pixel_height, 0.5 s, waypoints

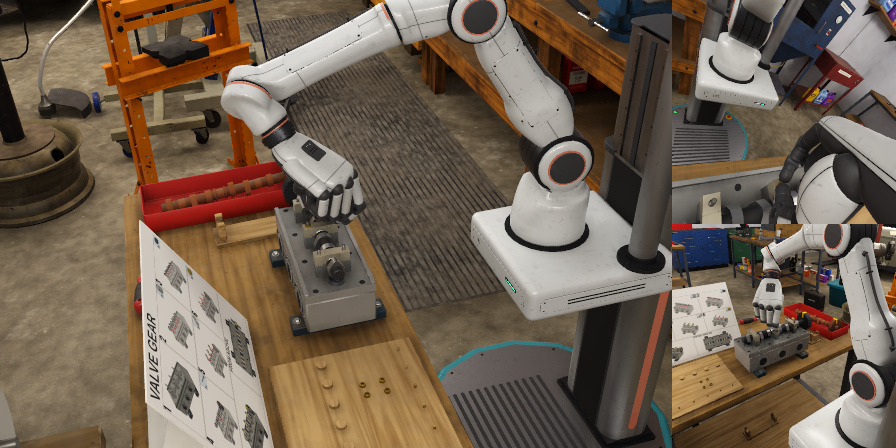R -51 807 1195, 1 100 1, 90 0 -44, 0, tips 25 54 155, 27 78 157, 10 64 89, -15 61 80, -32 59 72. Base. Camera 958, -3 56 83, 100 5 0

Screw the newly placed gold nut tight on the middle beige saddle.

R330223150499479500500t500501499i500499499m500499501r500500500l501500500 B500500500
